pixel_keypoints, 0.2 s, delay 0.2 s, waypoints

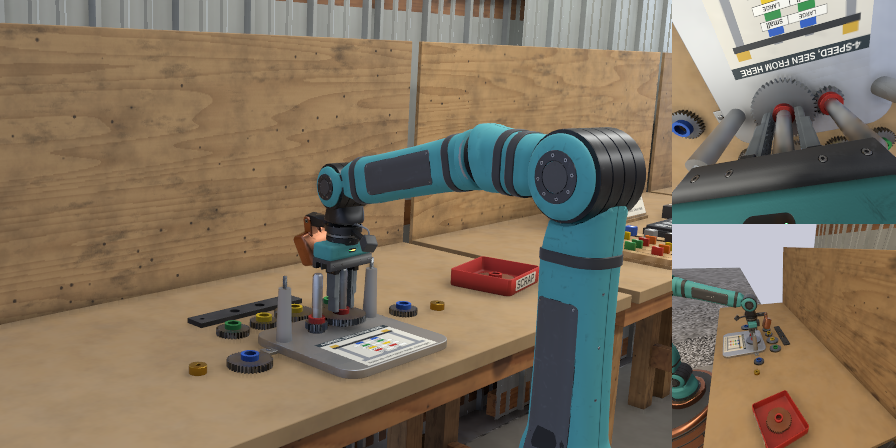R 10 148 1630, -3 98 20, -70 12 -70, 30. Camera 525, 3 -98 -20

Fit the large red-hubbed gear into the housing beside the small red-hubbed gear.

R506526501511616498497622502
